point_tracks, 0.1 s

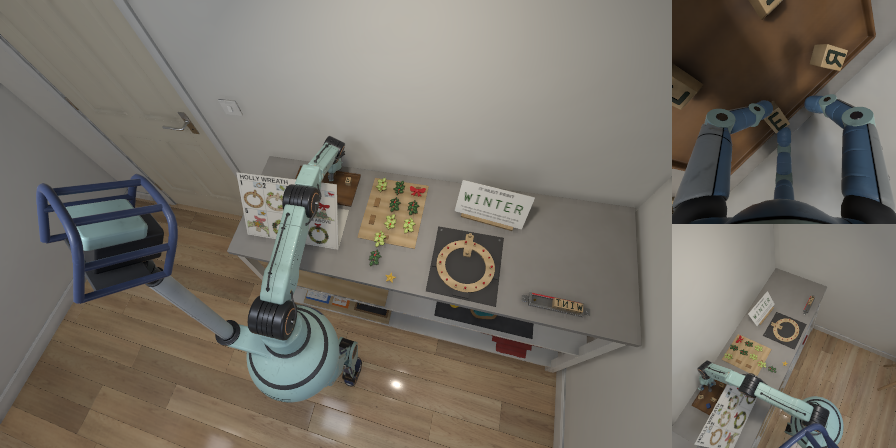R -28 -240 1723, -7 23 97, -7 -97 23, 39, tips 0 -23 147, 31 18 147, -21 12 147. Base. Camera 2266, -17 -47 -87
0: (330.4, 159.9, 1.607)
1: (329.2, 176.4, 1.716)
2: (328.3, 164.2, 1.730)
3: (0.000, -0.023, 0.147)
4: (0.031, 0.018, 0.147)
5: (-0.021, 0.012, 0.147)
base: (0.000, 0.000, 0.000)

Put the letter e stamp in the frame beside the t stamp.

0: (330.1, 159.1, 1.602)
1: (328.9, 174.2, 1.713)
2: (328.2, 164.9, 1.723)
3: (0.000, -0.016, 0.145)
4: (0.030, 0.018, 0.147)
5: (-0.013, 0.002, 0.143)
